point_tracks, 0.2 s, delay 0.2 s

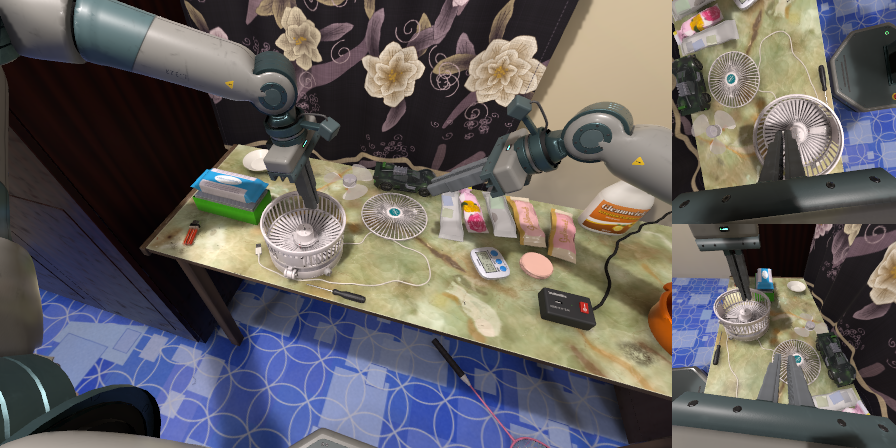R 205 -77 631, -60 19 78, 53 -63 56, 12. L -52 -49 662, 16 61 77, -32 78 -55, 4. Base. Head 17 48. Camera 614, 0 -66 -75
0: (495.5, 165.1, 0.538)
1: (433.6, 189.6, 0.622)
2: (439.1, 180.7, 0.640)
10: (295.8, 155.7, 0.569)
11: (308.5, 203.9, 0.655)
12: (312.6, 195.6, 0.668)
base: (0.000, 0.000, 0.000)
head: (0.303, 0.840)

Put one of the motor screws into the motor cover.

0: (495.3, 164.9, 0.538)
1: (433.5, 189.5, 0.622)
2: (439.0, 180.6, 0.640)
10: (273.6, 170.4, 0.605)
11: (279.6, 216.9, 0.686)
12: (284.2, 208.9, 0.703)
